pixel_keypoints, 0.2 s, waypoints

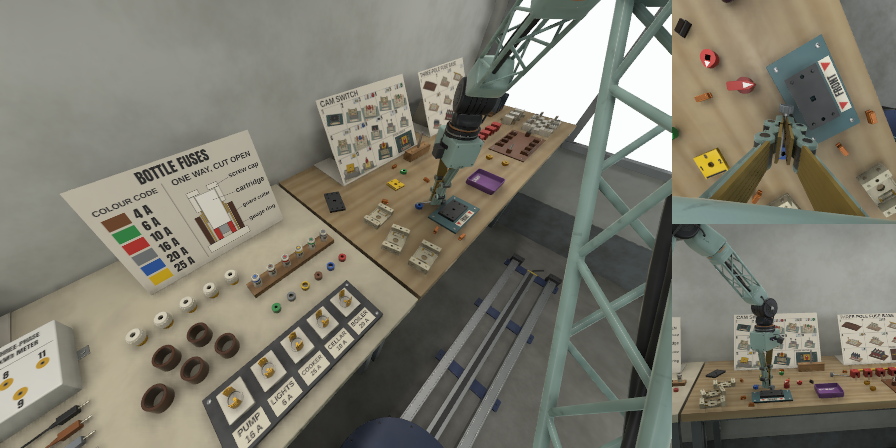R 355 -92 867, 0 69 72, 10 72 -69, 4. Base. Camera 602, 0 -69 -72

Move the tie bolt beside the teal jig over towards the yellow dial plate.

R608410491597452488599455497 B500500500
